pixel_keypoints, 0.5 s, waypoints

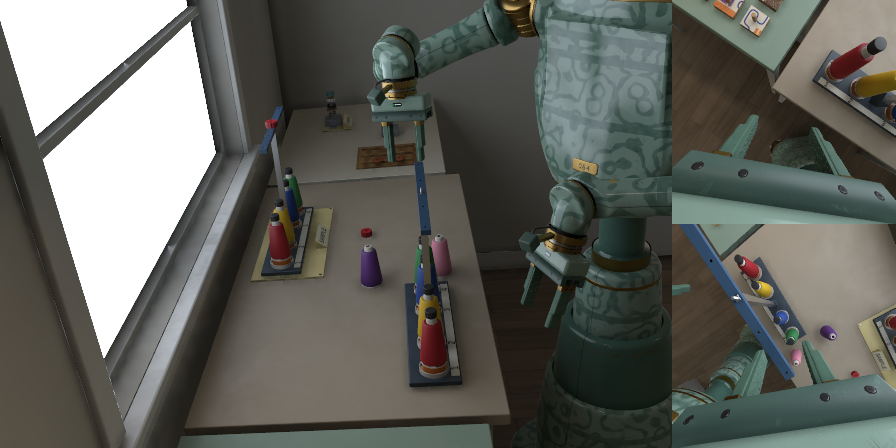R 141 -139 1517, 12 95 30, -91 -2 42, 50. L 356 150 1315, -21 91 34, -29 -40 87, 70. Base. Camera 936, -11 -89 -45

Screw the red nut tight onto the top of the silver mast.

R542282580557367575538359590 L723534499 B500500500
